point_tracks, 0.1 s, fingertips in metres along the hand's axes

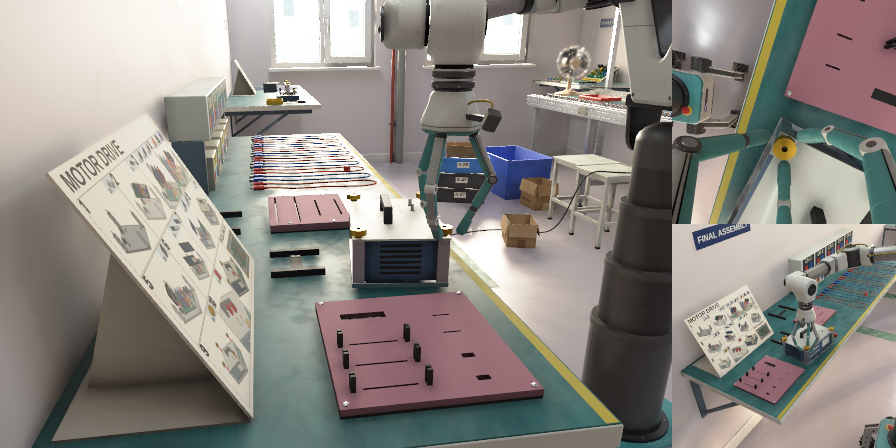R 165 5 803, 1 95 32, -100 -1 5, 34, tips 0 -24 199, 20 11 200, -20 12 199. Base. Camera 361, -1 -95 -32
0: (448.2, 147.7, 0.765)
1: (461.6, 226.4, 0.802)
2: (425.5, 226.2, 0.804)
3 thumb: (0.000, -0.024, 0.199)
4 index: (0.020, 0.011, 0.200)
5 middle: (-0.020, 0.012, 0.199)
base: (0.000, 0.000, 0.000)

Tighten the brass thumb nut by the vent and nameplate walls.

0: (447.8, 147.3, 0.764)
1: (455.7, 222.7, 0.816)
2: (430.1, 229.4, 0.787)
5 middle: (-0.019, 0.012, 0.199)
